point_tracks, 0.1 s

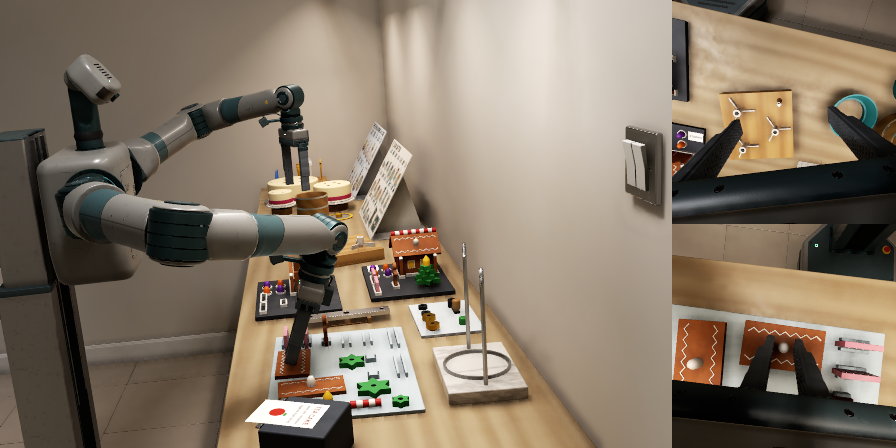R -89 263 1576, -26 94 22, -2 -23 97, 29. L -116 -122 2359, 8 97 23, -40 -18 90, 128. Base. Camera 643, -8 -97 -23
0: (306.3, 298.9, 1.550)
1: (290.5, 358.5, 1.553)
2: (291.4, 348.9, 1.600)
10: (292.6, 142.9, 2.331)
11: (288.0, 179.4, 2.425)
12: (305.2, 185.9, 2.292)
base: (0.000, 0.000, 0.000)

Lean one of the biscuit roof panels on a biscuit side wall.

0: (306.7, 299.1, 1.550)
1: (291.0, 358.4, 1.555)
2: (291.9, 349.4, 1.599)
10: (292.7, 143.0, 2.331)
11: (288.0, 179.4, 2.425)
12: (305.3, 185.9, 2.292)
base: (0.000, 0.000, 0.001)
